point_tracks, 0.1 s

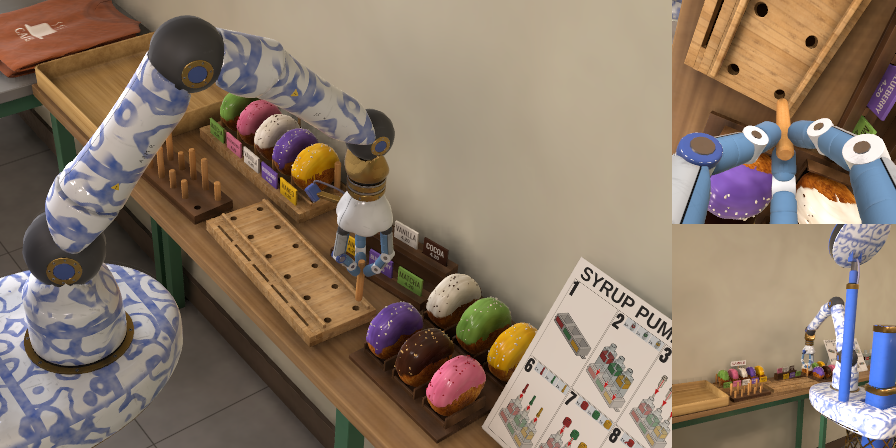R 41 67 1646, -3 79 62, 83 -32 45, 7, tips 0 -11 146, 10 6 147, -11 6 146. Base. Camera 1170, 3 -79 -61
0: (364.0, 205.0, 1.572)
1: (353.4, 267.3, 1.640)
2: (367.4, 261.5, 1.652)
3: (0.000, -0.011, 0.146)
4: (0.010, 0.006, 0.147)
5: (-0.011, 0.006, 0.146)
base: (0.000, 0.000, 0.000)

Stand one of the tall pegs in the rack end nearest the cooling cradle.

0: (361.7, 206.3, 1.571)
1: (353.5, 267.6, 1.641)
2: (363.8, 263.3, 1.650)
3: (0.000, -0.006, 0.143)
4: (0.002, 0.002, 0.143)
5: (-0.004, 0.002, 0.143)
